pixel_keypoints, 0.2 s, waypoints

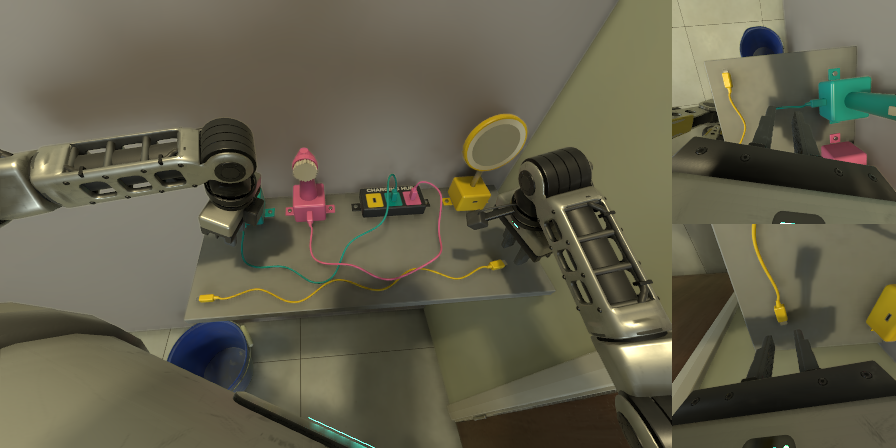R 335 49 538, 26 54 80, -25 -76 59, 28. L -185 15 525, -26 50 83, 25 -79 56, 24. Base. Camera 513, 0 -61 -79

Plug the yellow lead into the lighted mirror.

R695484497685554498669523498 L349518410365556422356592415 B500500500
